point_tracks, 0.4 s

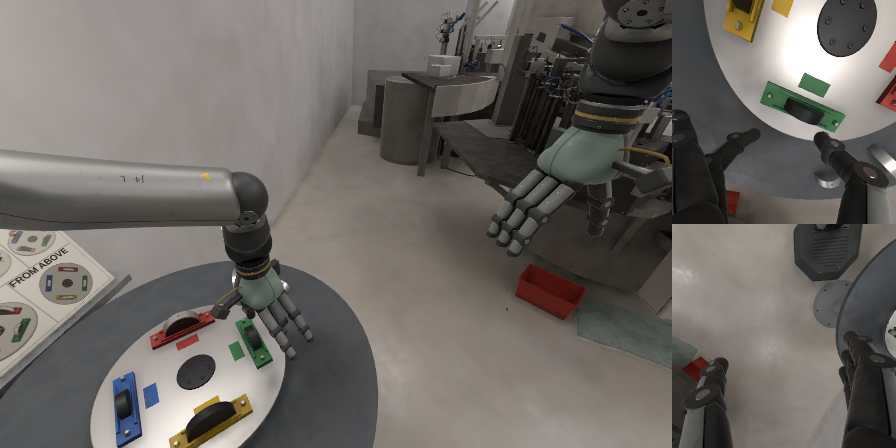R 308 11 424, 1 84 54, -98 10 -15, 126, tips 0 -75 145, 23 74 147, 0 74 147, -23 74 147. L -146 202 608, 0 84 55, -80 -33 50, 61, tips 0 44 145, 23 -101 131, 0 -35 146, -23 -101 130. Base. Camera 583, 0 -84 -55
0: (589.0, 148.1, 0.360)
1: (594.6, 225.3, 0.435)
2: (504.8, 235.8, 0.413)
3: (0.000, -0.075, 0.145)
4: (0.023, 0.074, 0.147)
5: (0.000, 0.074, 0.147)
6: (-0.023, 0.074, 0.147)
10: (255.2, 278.9, 0.542)
11: (250.6, 312.4, 0.628)
12: (277.8, 331.9, 0.588)
13: (0.000, 0.044, 0.145)
14: (0.023, -0.101, 0.131)
15: (0.000, -0.035, 0.146)
16: (-0.023, -0.101, 0.130)
base: (0.000, 0.000, 0.000)

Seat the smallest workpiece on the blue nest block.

0: (589.1, 148.3, 0.360)
1: (594.6, 225.3, 0.435)
2: (504.9, 235.9, 0.414)
10: (287.9, 285.3, 0.536)
11: (285.2, 314.4, 0.630)
12: (301.9, 342.8, 0.573)
13: (0.000, 0.040, 0.145)
14: (0.023, -0.103, 0.128)
15: (0.000, -0.037, 0.146)
16: (-0.023, -0.103, 0.129)
